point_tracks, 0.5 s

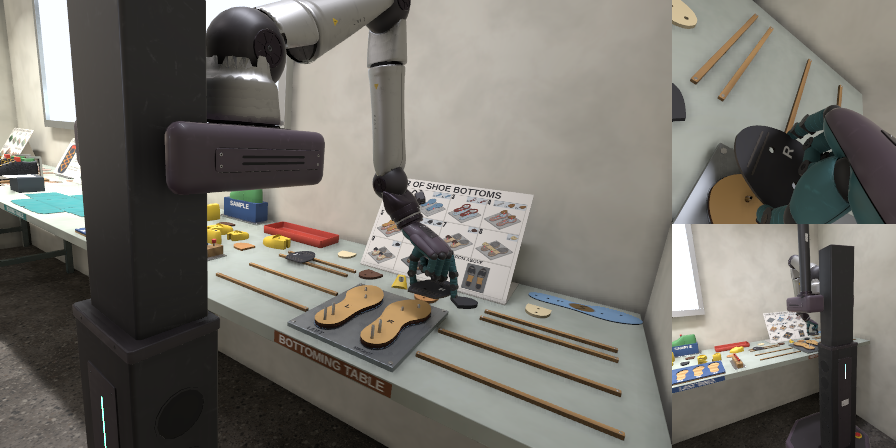R 202 131 809, -7 97 22, 79 19 -59, 48, tips 15 9 124, 15 101 125, 6 44 70, -10 40 62, -22 40 55. Base. Camera 378, 7 -97 -23
0: (436.1, 229.9, 0.782)
1: (414.6, 279.5, 0.829)
2: (444.2, 288.5, 0.789)
3: (0.015, 0.009, 0.124)
4: (0.015, 0.101, 0.125)
5: (0.006, 0.044, 0.070)
6: (-0.010, 0.040, 0.062)
7: (-0.022, 0.040, 0.055)
base: (0.000, 0.000, 0.000)

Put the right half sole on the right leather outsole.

0: (413.5, 243.8, 0.800)
1: (396.3, 292.6, 0.842)
2: (418.3, 300.1, 0.810)
3: (0.015, 0.014, 0.124)
4: (0.015, 0.097, 0.126)
7: (-0.021, 0.040, 0.055)
